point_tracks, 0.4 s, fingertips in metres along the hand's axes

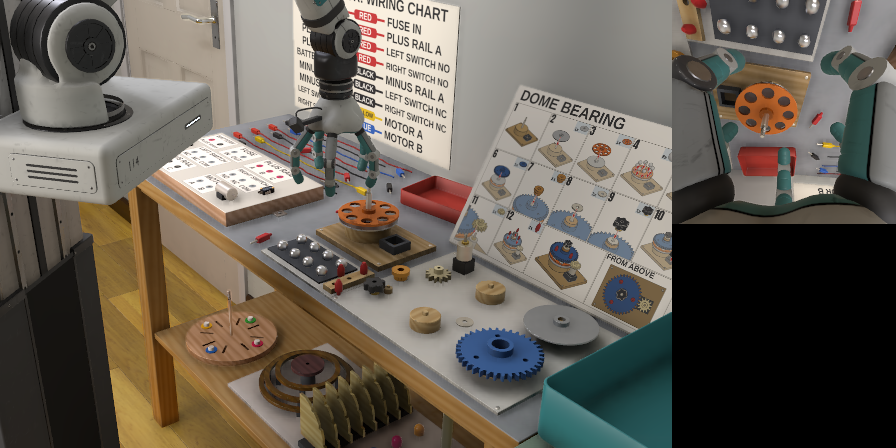R 1 -92 1509, 0 91 42, 15 -42 90, 122, tips 0 -71 147, 65 -21 146, 40 55 146, -40 55 147, -64 -21 147. Base. Camera 682, 0 -91 -42
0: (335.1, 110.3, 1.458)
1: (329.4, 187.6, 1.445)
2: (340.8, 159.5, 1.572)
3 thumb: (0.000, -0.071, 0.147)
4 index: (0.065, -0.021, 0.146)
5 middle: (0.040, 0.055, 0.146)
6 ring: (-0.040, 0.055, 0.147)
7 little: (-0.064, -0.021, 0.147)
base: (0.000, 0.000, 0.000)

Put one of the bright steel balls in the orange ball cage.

0: (306.3, 123.6, 1.453)
1: (301.9, 197.9, 1.453)
2: (312.1, 175.1, 1.554)
3 thumb: (0.000, -0.059, 0.147)
4 index: (0.047, -0.015, 0.146)
5 middle: (0.029, 0.041, 0.147)
6 ring: (-0.029, 0.041, 0.147)
7 little: (-0.047, -0.016, 0.147)
